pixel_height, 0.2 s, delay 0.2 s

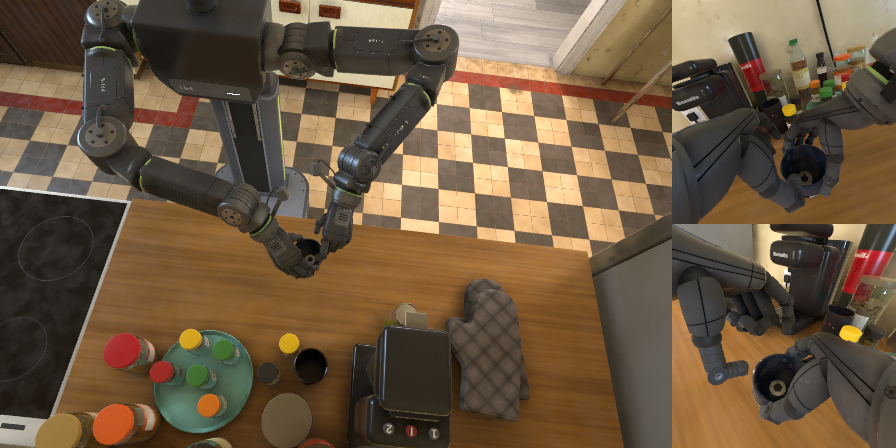R -5 864 333, 53 82 21, 38 0 -93, 60, tips 13 3 104, 17 76 105, 3 76 105, -10 73 102, -24 72 92. L 12 821 338, -43 89 -18, -4 18 98, 34, tips 13 -8 93, 13 -71 94, 5 -37 62, -8 -34 55, -18 -33 50. Camera 962, 6 90 43, 100 -7 0

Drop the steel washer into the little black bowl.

R307260050500500500485t500517499i499491500m500496500r500497500l500500500 L350226173501499499503t500503501i500498501m500500500r500500500l500500500
